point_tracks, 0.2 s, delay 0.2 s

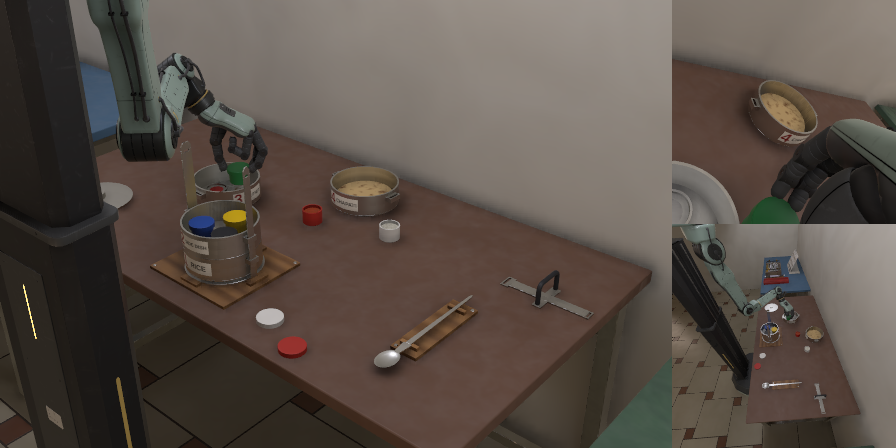R -227 -141 2031, 2 87 49, 100 -2 0, 49, tips 19 20 149, 31 88 150, 8 88 150, -14 52 67. Base. Camera 999, -2 -87 -49
0: (234.0, 114.6, 1.972)
1: (223.1, 162.8, 2.031)
2: (252.4, 162.3, 2.031)
3: (0.019, 0.020, 0.149)
4: (0.031, 0.088, 0.150)
5: (0.008, 0.088, 0.150)
6: (-0.014, 0.052, 0.067)
base: (0.000, 0.000, 0.000)

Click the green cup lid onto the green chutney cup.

0: (213.3, 116.9, 2.017)
1: (206.1, 163.9, 2.076)
2: (228.5, 163.6, 2.076)
3: (0.019, 0.031, 0.148)
4: (0.030, 0.083, 0.149)
5: (0.008, 0.082, 0.149)
6: (-0.014, 0.051, 0.068)
